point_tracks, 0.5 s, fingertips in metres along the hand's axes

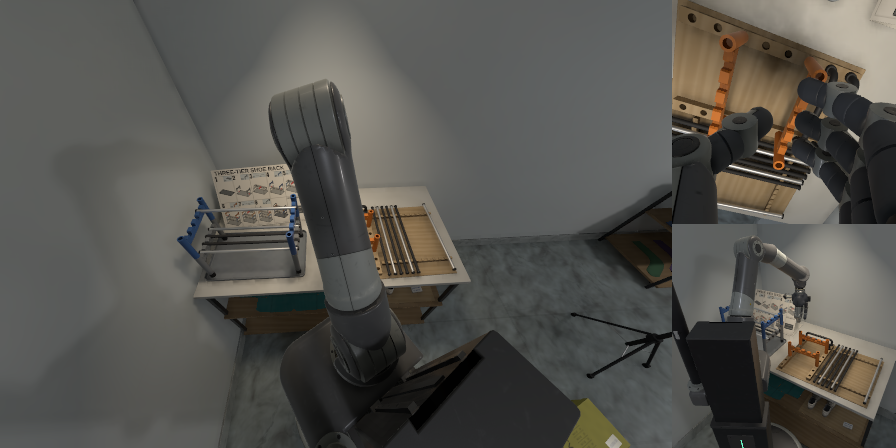R -7 -99 908, -1 63 78, -37 -72 58, 19, tips 0 -22 175, 30 20 178, 0 20 178, -30 19 178. Base. Head -35 50. Camera 920, 0 -64 -77
0: (333.2, 175.0, 0.815)
1: (335.0, 201.7, 0.897)
2: (331.5, 195.4, 0.919)
3 thumb: (0.000, -0.022, 0.175)
4 index: (0.030, 0.020, 0.178)
5 middle: (0.000, 0.020, 0.178)
6 ring: (-0.030, 0.019, 0.178)
base: (0.000, 0.000, 0.000)
head: (-0.608, 0.878)

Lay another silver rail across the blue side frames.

0: (364.7, 184.1, 0.856)
1: (364.3, 208.2, 0.941)
2: (358.3, 202.9, 0.960)
4 index: (0.030, 0.020, 0.179)
6 ring: (-0.030, 0.020, 0.178)
base: (0.000, 0.000, 0.001)
